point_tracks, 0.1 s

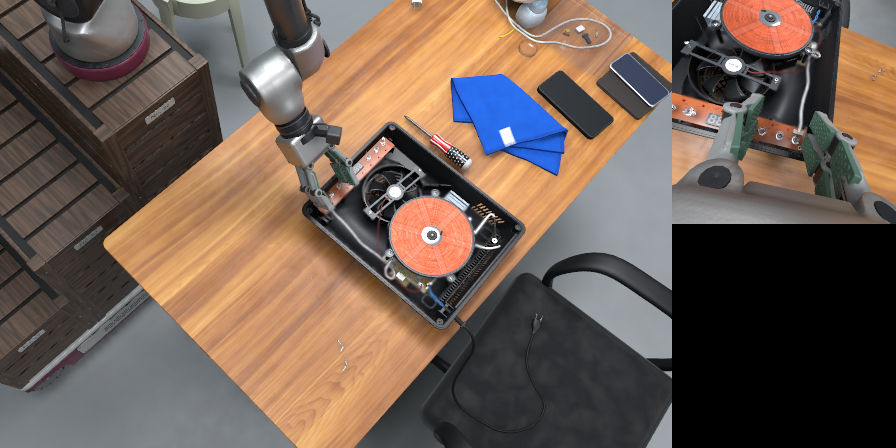R -4 -67 1175, 43 69 58, -65 68 -32, 58. Camera 1148, 7 -37 -93
0: (303.1, 138.1, 1.106)
1: (346.3, 173.6, 1.188)
2: (319.0, 201.3, 1.162)

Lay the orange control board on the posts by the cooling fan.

0: (299.5, 128.2, 1.086)
1: (343.7, 165.0, 1.168)
2: (315.8, 193.0, 1.142)
